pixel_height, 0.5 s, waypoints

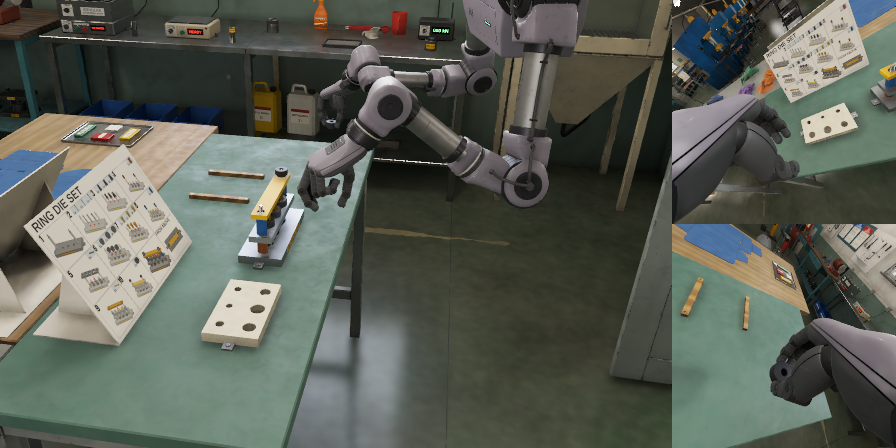R -2 666 1833, 0 100 1, -78 -1 63, 25, tips 15 27 124, 22 67 125, 5 68 125, -12 42 56, -28 40 51. L -6 556 1099, 0 100 0, 99 0 11, 36, tips 15 -21 124, 23 -72 125, 5 -72 126, -11 -40 66, -27 -37 59. Base. Camera 869, 1 48 88, 100 -2 0

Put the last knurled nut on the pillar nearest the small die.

R330121203500500500485t503529490i499486495m500484493r500501500l500500500 L327200314500500500501t500500500i500501500m500500500r500500500l500500500 B530565606
